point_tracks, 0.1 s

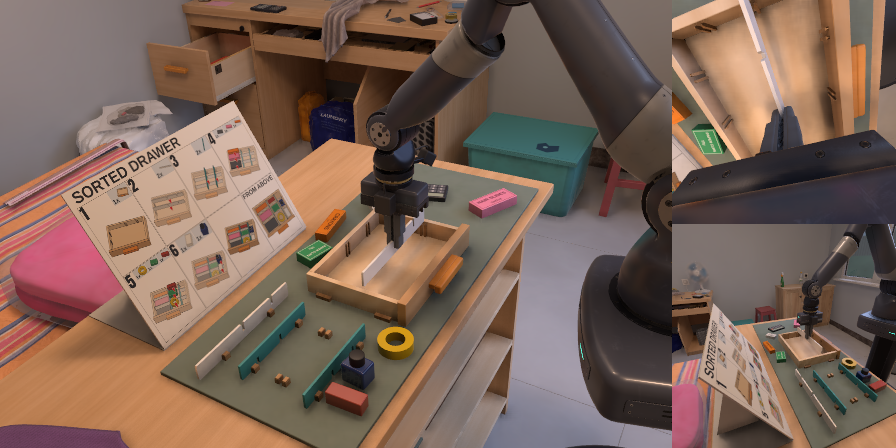R 108 29 1188, 6 85 53, 85 23 -48, 3. Base. Camera 741, -7 -84 -53
0: (393.0, 180.7, 1.125)
1: (388.4, 237.1, 1.194)
2: (399.8, 240.3, 1.183)
base: (0.000, 0.000, 0.000)

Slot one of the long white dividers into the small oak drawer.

0: (393.1, 182.8, 1.128)
1: (389.3, 239.2, 1.196)
2: (399.0, 241.9, 1.186)
